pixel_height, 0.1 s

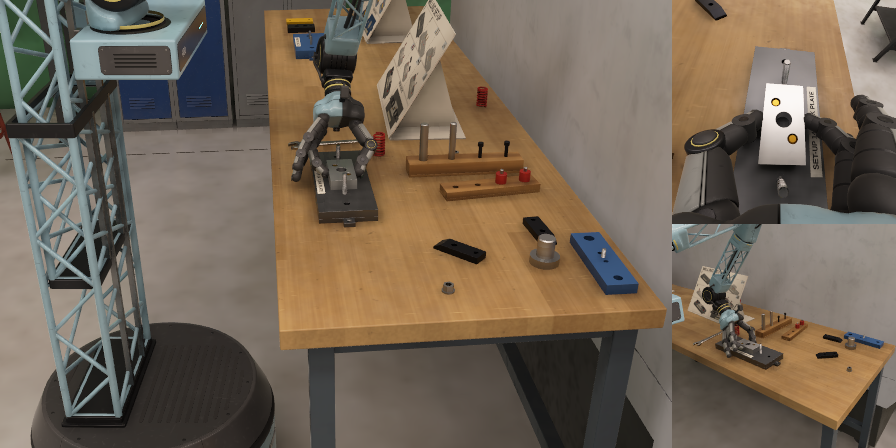R 5 726 1642, 3 67 -74, -99 -5 -9, 49, tips 0 -38 175, 30 96 176, 0 34 177, -30 96 175. Base. Camera 775, 0 47 89, 100 1 0

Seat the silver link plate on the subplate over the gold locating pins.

R340167049500500500486t500508499i500500500m500488497r500500500
